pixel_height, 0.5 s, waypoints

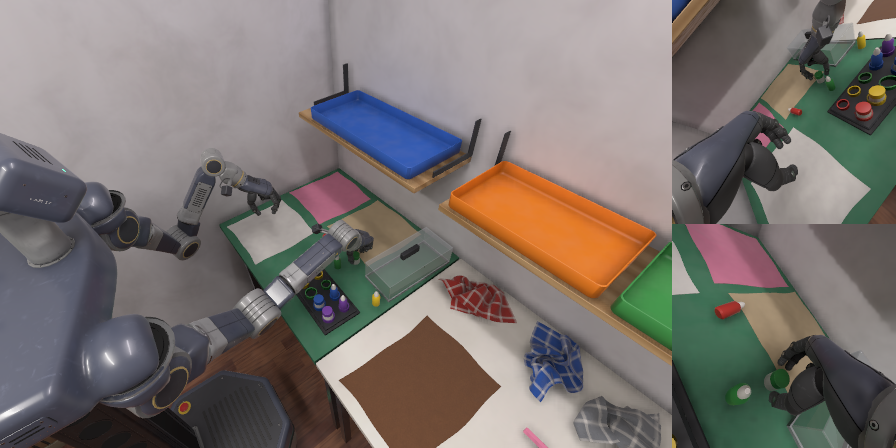R 15 877 754, 0 100 0, 43 0 90, 42, tips 15 18 125, 24 75 126, 6 75 126, -10 40 66, -22 39 59. L -278 743 846, 0 100 -1, -97 0 -25, 33, tips 15 -22 124, 24 -70 125, 6 -70 125, -10 -40 66, -21 -39 60. Base. Camera 915, -4 69 72, 100 6 0

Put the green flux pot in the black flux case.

R355254039500500500479t500511500i500489500m500490500r500500500l500500500 L265210172500500500501i500500500m500500500l500500500 B500500500
